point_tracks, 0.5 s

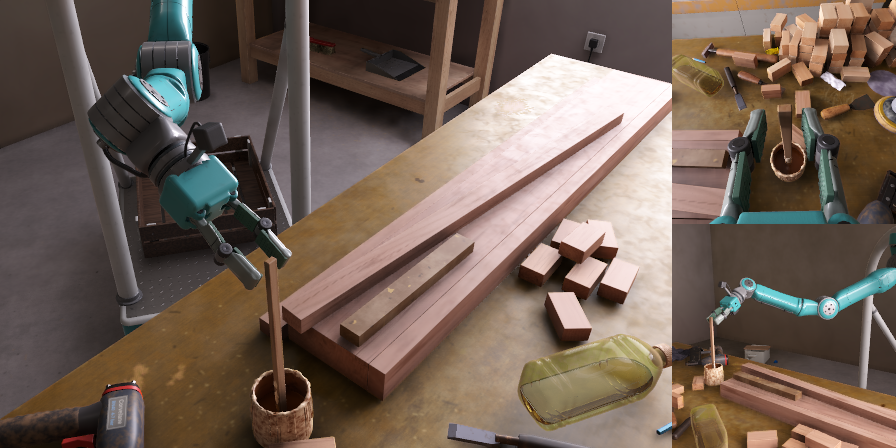R -81 43 691, 67 72 -16, -63 45 -64, 35. Camera 708, 1 -81 -58
0: (192.0, 184.5, 0.710)
1: (278.7, 250.3, 0.709)
2: (243.8, 274.5, 0.674)

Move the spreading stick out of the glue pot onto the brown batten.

0: (200.3, 194.1, 0.708)
1: (286.9, 260.5, 0.705)
2: (252.4, 285.0, 0.671)
